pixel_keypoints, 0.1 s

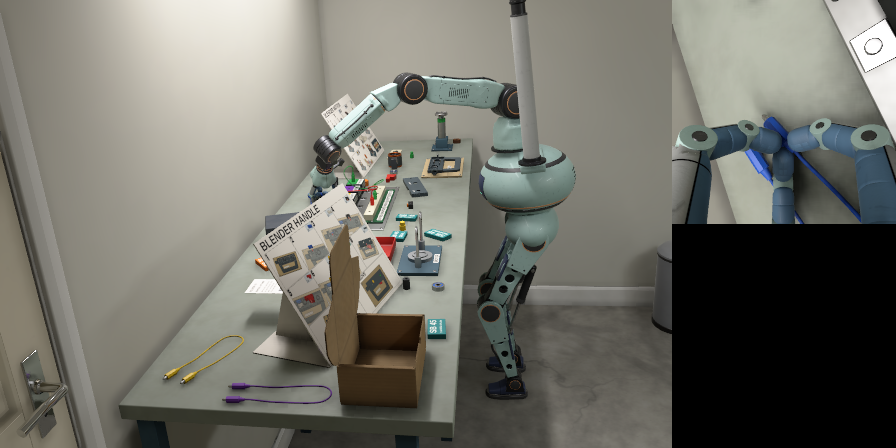R -57 -110 2525, -11 57 82, 28 81 -52, 7, tips 0 -11 131, 11 6 132, -9 5 132. Base. Camera 1629, -9 -94 -34

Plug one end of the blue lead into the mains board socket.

R487422499483449498484455500t500502499i495498497m504498497 B500500500
